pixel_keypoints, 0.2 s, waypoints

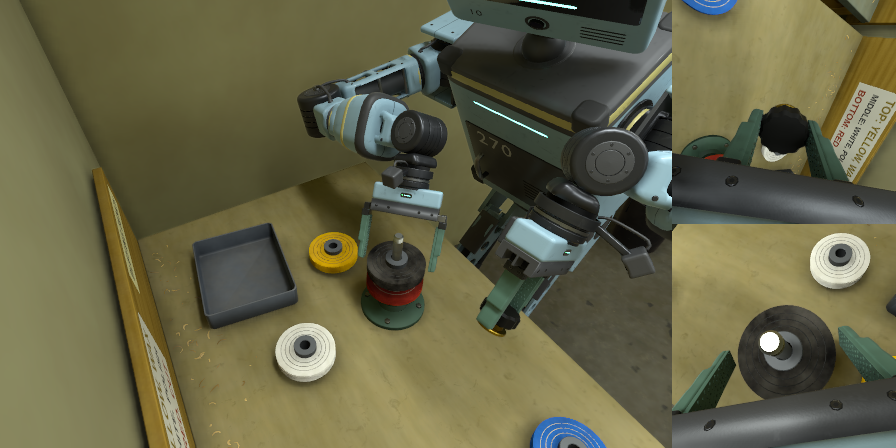R 104 56 740, -16 98 12, -95 -19 26, 110. L 200 110 530, -39 86 34, -71 -5 -70, 44. Camera 675, -3 -73 -68

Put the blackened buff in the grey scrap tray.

R571454511596568511523545511 L716508500651636507670629493
